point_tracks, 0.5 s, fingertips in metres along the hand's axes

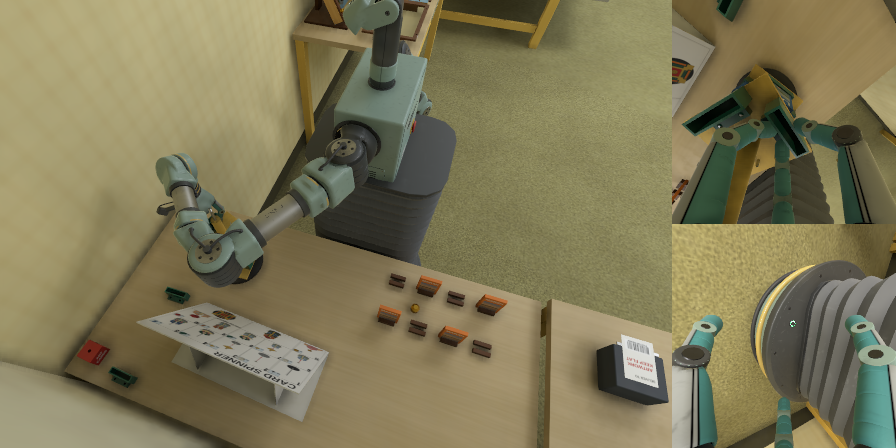R 322 -117 1741, -3 88 47, -67 33 -66, 142, tips 0 -82 147, 71 41 147, -71 41 147. L -381 -4 1056, 3 53 85, -80 -50 34, 20, tips 0 21 146, 13 -10 144, -13 -10 144. Base. Camera 1820, -1 -53 -85
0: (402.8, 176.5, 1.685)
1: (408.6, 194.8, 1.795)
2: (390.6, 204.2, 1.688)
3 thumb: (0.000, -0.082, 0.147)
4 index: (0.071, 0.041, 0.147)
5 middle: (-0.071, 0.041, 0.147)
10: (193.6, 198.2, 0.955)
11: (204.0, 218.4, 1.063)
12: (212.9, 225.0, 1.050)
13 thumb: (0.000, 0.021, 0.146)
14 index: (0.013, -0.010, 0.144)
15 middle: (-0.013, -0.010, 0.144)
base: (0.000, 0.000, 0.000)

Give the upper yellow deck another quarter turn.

0: (402.8, 176.5, 1.685)
1: (408.6, 194.8, 1.795)
2: (390.5, 204.1, 1.688)
10: (189.6, 202.6, 0.947)
11: (201.4, 224.6, 1.052)
12: (208.6, 226.9, 1.047)
13 thumb: (0.000, 0.015, 0.144)
14 index: (0.011, -0.005, 0.143)
15 middle: (-0.011, -0.006, 0.143)
